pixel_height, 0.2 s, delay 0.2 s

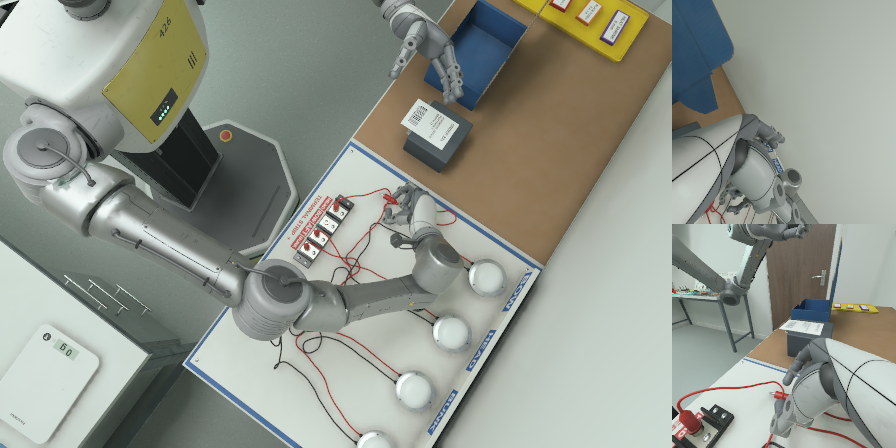R 142 1045 263, -52 81 29, 46 -3 89, 12, tips 16 31 123, 18 71 124, 7 47 80, -11 44 71. L 173 765 415, -13 -9 -99, -92 -35 16, 104, tips 9 10 133, 25 -112 135, 6 -113 135, -11 -113 131. Base. Camera 1093, 2 98 20, 100 -2 0

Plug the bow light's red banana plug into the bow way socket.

R391202040499503504501t500500500i500500500m500500500r500500500 L426080328500500500500 B500500500
